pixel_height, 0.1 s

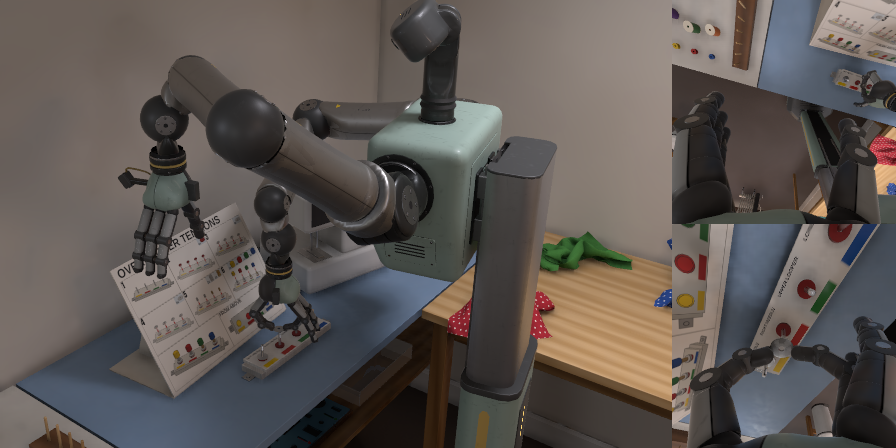R -110 977 1489, -1 100 0, 100 1 -8, 18, tips 0 -20 129, 23 82 143, 0 15 130, -23 82 143. L -268 619 1195, 0 100 0, 40 0 92, 126, tips 0 76 145, 23 -74 147, 0 -74 147, -23 -74 147. Base. Camera 1047, 1 43 90, 100 -2 0

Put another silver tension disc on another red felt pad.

R280330067500500500485t500503499i500500500m500495498r500500500 L174247427500500500500 B500500500
